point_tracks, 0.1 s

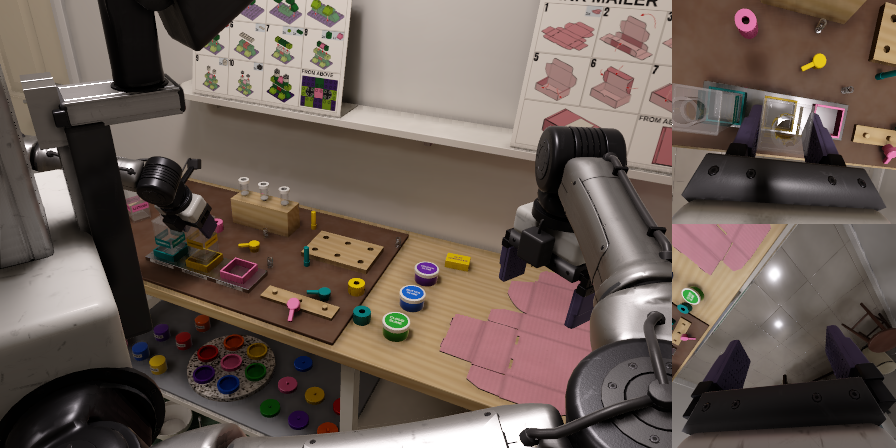R 258 82 659, -1 86 51, 50 44 -74, 94. L -303 4 1179, 22 50 84, 90 22 -37, 50. Base. Camera 728, 1 -86 -51
0: (565.9, 203.5, 0.599)
1: (509.4, 266.1, 0.702)
2: (582.8, 315.6, 0.617)
10: (171.8, 195.1, 1.078)
11: (210.7, 228.2, 1.166)
12: (185.1, 221.1, 1.192)
base: (0.000, 0.000, 0.000)

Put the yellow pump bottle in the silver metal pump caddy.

0: (565.8, 203.4, 0.599)
1: (509.3, 266.0, 0.702)
2: (582.7, 315.5, 0.617)
10: (171.4, 195.5, 1.079)
11: (209.6, 228.3, 1.167)
12: (185.5, 221.6, 1.192)
